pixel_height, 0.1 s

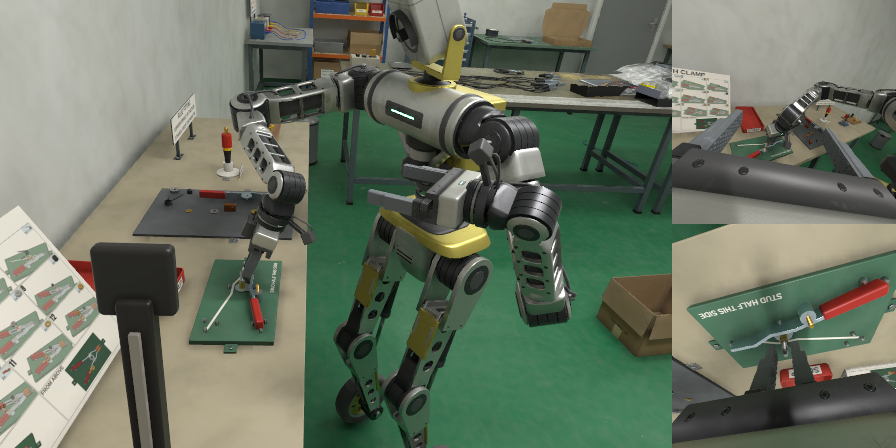R -153 588 858, -38 92 -1, 3 0 -100, 20. L 108 302 689, -84 7 53, 53 -2 85, 110. Base. Camera 648, 3 48 88, 100 -6 0

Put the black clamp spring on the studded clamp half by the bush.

R252251095497508500500 L393183346 B500500500
